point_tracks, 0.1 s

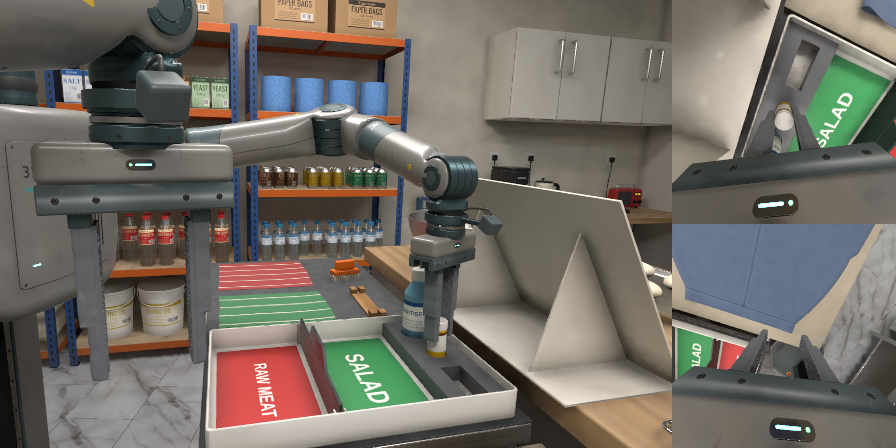R -149 103 362, -3 98 19, -91 6 -42, 61. L 174 180 763, -3 99 16, -71 10 -70, 31. Base. Camera 387, 3 -98 -18
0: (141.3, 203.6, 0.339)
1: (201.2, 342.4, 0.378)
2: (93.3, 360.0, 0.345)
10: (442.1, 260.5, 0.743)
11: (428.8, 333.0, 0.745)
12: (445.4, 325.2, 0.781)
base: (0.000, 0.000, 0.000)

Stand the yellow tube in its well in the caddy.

0: (141.3, 203.4, 0.339)
1: (201.1, 342.3, 0.378)
2: (93.1, 359.8, 0.345)
10: (441.7, 263.0, 0.743)
11: (429.2, 335.2, 0.747)
12: (444.3, 327.9, 0.779)
